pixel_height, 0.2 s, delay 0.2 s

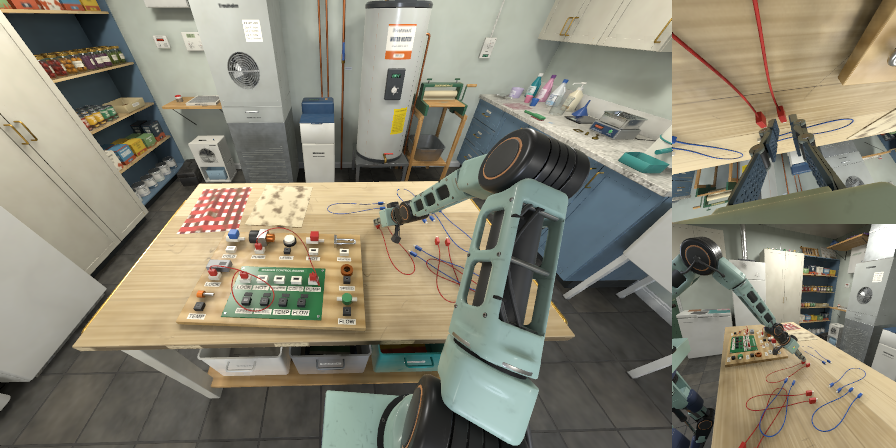R 185 630 697, -17 75 64, -97 -1 -24, 21. Base. Camera 678, 0 68 73, 100 0 0

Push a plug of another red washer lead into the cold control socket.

R378224027500500500500 B500500500
